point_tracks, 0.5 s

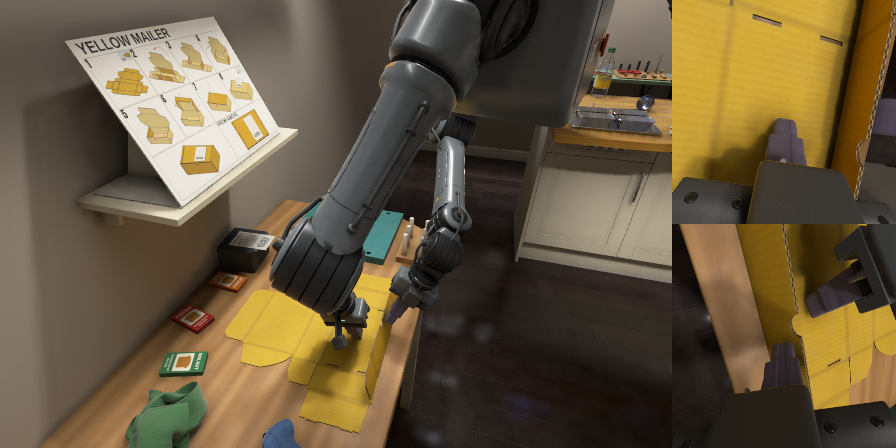R 130 216 998, -44 75 49, -86 -51 1, 0. L 50 254 1006, 31 63 71, 93 -4 -37, 0. Base. Camera 1569, 0 -86 -51
0: (418.5, 280.3, 0.939)
1: (394.4, 317.8, 0.998)
2: (387.1, 313.4, 0.998)
10: (341.0, 306.1, 0.921)
11: (360.2, 331.5, 1.003)
12: (352.1, 331.0, 1.010)
base: (0.000, 0.000, 0.000)

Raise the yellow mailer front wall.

0: (409.9, 286.4, 0.957)
1: (383.9, 321.2, 1.016)
2: (376.9, 316.6, 1.016)
10: (341.7, 309.7, 0.925)
11: (360.4, 334.9, 1.007)
12: (352.4, 334.4, 1.014)
